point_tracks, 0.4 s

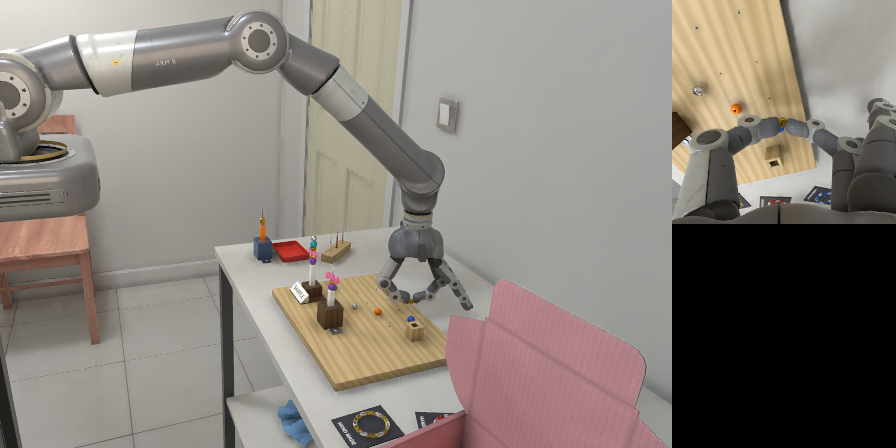R 163 164 1146, -1 93 36, 100 -2 8, 5, tips 0 -17 158, 30 112 167, 0 12 160, -30 112 167. Base. Camera 602, 5 -94 -35
0: (414.5, 248.2, 1.103)
1: (405.1, 299.6, 1.145)
2: (416.6, 299.2, 1.147)
3: (0.000, -0.017, 0.158)
4: (0.030, 0.112, 0.167)
5: (0.000, 0.012, 0.160)
6: (-0.030, 0.112, 0.167)
base: (0.000, 0.000, 0.000)

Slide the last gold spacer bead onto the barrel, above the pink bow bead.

0: (395.8, 215.7, 1.064)
1: (388.2, 270.6, 1.104)
2: (396.8, 269.1, 1.111)
3: (0.000, -0.014, 0.156)
4: (0.030, 0.110, 0.168)
5: (0.000, 0.008, 0.158)
6: (-0.030, 0.109, 0.169)
